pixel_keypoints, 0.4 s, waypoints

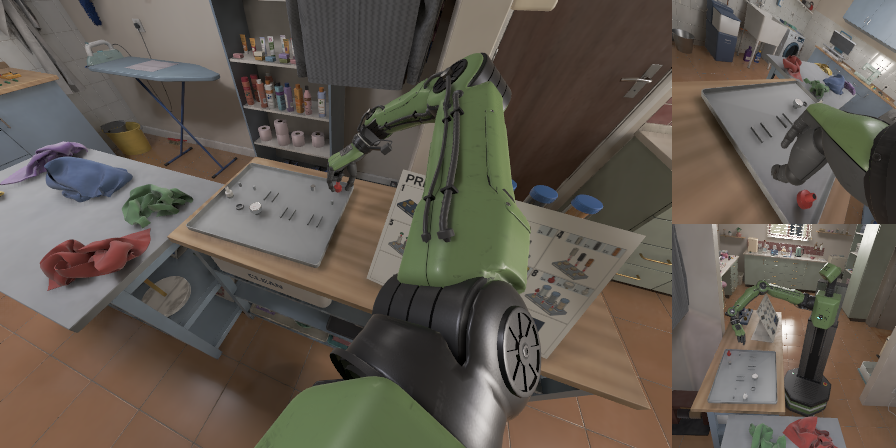R 13 -116 719, -4 72 69, -99 8 -13, 17, tips 15 24 124, 16 69 125, 6 44 74, -10 40 66. Base. Head -49 48. Camera 563, 0 -66 -75

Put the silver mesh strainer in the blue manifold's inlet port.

R505392499508444499499445501t500500500i500500500m500499500r500500500 B500500600 E500500
